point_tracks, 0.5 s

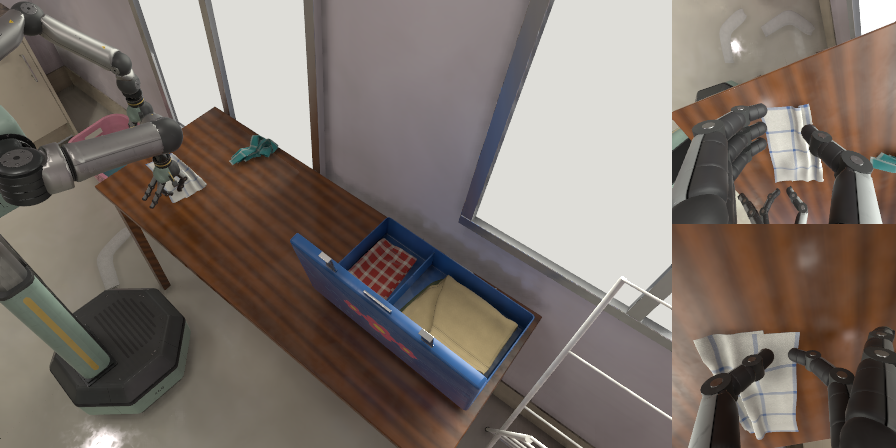R -596 -121 1847, -1 61 79, -79 49 -38, 15, tips 0 -21 143, 23 97 134, 0 12 144, -23 102 130. L -713 -346 1915, 1 60 80, 91 -34 25, 39, tips 0 30 145, 23 -28 147, 0 -28 147, -23 -28 147. Base. Camera 1452, 0 -60 -80
0: (164.4, 167.3, 1.752)
1: (177.4, 187.8, 1.854)
2: (168.7, 192.2, 1.840)
3: (0.000, -0.021, 0.143)
4: (0.023, 0.097, 0.134)
5: (0.000, 0.012, 0.144)
6: (-0.023, 0.102, 0.130)
10: (138.0, 107.6, 1.819)
11: (155.8, 130.0, 1.923)
12: (140.3, 134.6, 1.908)
13: (0.000, 0.030, 0.145)
14: (0.023, -0.028, 0.147)
15: (0.000, -0.028, 0.147)
16: (-0.023, -0.028, 0.147)
base: (0.000, 0.000, 0.000)

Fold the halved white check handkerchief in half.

0: (165.1, 168.8, 1.758)
1: (179.0, 188.6, 1.861)
2: (168.2, 194.2, 1.844)
3: (0.000, -0.022, 0.145)
4: (0.023, 0.102, 0.129)
5: (0.000, 0.020, 0.146)
6: (-0.023, 0.103, 0.129)
10: (138.0, 107.6, 1.819)
11: (155.9, 130.0, 1.923)
12: (140.3, 134.6, 1.908)
14: (0.023, -0.028, 0.146)
